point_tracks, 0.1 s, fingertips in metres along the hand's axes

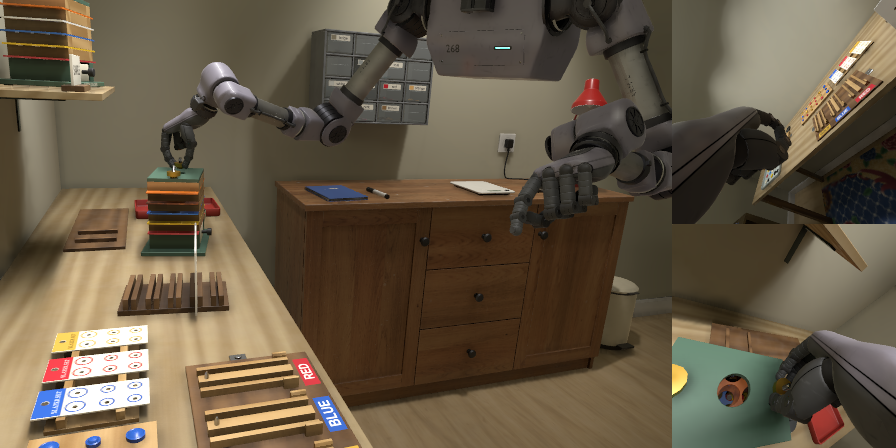R -383 -150 1292, -5 96 26, -95 -13 29, 20, tips 17 29 124, 22 62 125, 5 65 125, -11 40 61, -27 37 55. L 277 21 669, -15 95 -27, 80 28 52, 0, tips 32 -78 94, 26 -110 121, 5 -40 64, -11 -38 59, -27 -36 54. Base. Camera 396, 5 -97 -26
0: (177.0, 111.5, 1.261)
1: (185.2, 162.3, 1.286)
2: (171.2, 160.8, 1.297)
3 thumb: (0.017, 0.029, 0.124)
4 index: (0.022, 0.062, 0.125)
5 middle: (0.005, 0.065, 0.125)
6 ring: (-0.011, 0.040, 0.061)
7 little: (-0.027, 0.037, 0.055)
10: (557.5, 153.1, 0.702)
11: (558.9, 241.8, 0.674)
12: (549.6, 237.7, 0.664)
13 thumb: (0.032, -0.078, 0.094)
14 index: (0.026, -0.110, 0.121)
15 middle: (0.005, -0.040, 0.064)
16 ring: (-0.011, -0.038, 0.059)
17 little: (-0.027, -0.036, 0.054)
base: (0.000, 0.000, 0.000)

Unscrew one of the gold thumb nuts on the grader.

0: (177.6, 111.1, 1.261)
1: (184.0, 161.3, 1.295)
2: (173.4, 161.0, 1.290)
3 thumb: (0.016, 0.045, 0.118)
4 index: (0.021, 0.056, 0.122)
5 middle: (0.005, 0.056, 0.121)
6 ring: (-0.011, 0.041, 0.058)
7 little: (-0.027, 0.038, 0.053)
10: (556.9, 153.2, 0.703)
11: (558.3, 241.9, 0.675)
12: (549.1, 237.7, 0.664)
14 index: (0.027, -0.110, 0.121)
15 middle: (0.005, -0.040, 0.065)
